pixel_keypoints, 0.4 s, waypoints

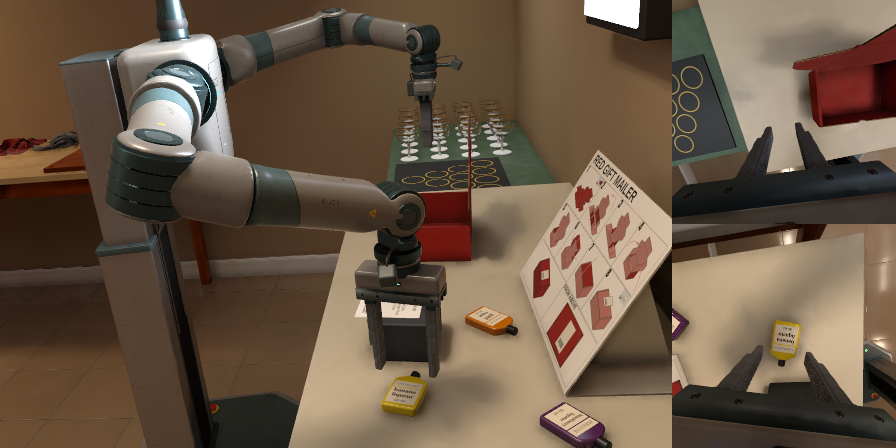R 111 219 1012, 11 93 36, -91 -5 40, 76. L 246 -225 1720, 10 93 36, -20 38 -91, 41. Base. Camera 632, -11 -93 -36

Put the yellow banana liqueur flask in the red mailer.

R565640514598745514544732513 L588307500590378500591369500 B500500500
